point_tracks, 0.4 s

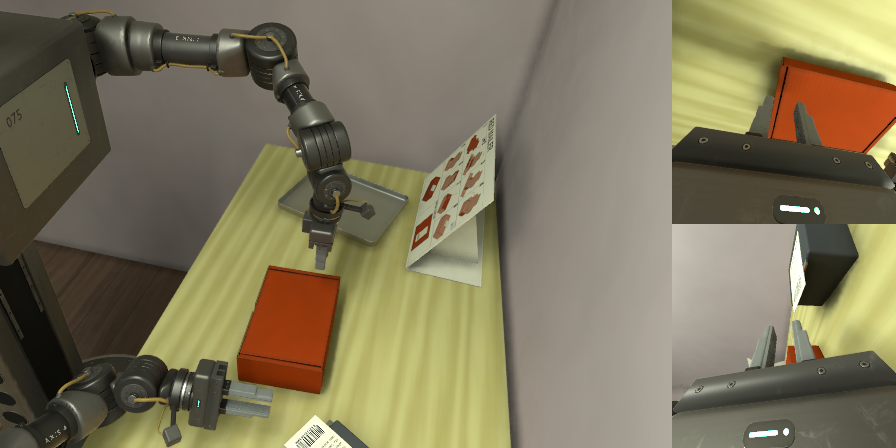R -123 308 884, 98 19 7, -20 90 38, 24. L -30 74 1119, -8 76 64, -15 63 -76, 30. Base. Camera 917, 8 -76 -64
0: (193.3, 390.9, 0.875)
1: (265.2, 392.6, 0.876)
2: (261.4, 412.1, 0.892)
10: (324.9, 214.2, 1.042)
11: (319.1, 264.9, 1.100)
12: (323.0, 249.3, 1.138)
base: (0.000, 0.000, 0.000)

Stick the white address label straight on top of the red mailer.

0: (218.3, 377.2, 0.894)
1: (283.6, 401.3, 0.875)
2: (278.5, 411.6, 0.906)
10: (324.8, 214.3, 1.042)
11: (319.0, 265.0, 1.100)
12: (322.9, 249.4, 1.138)
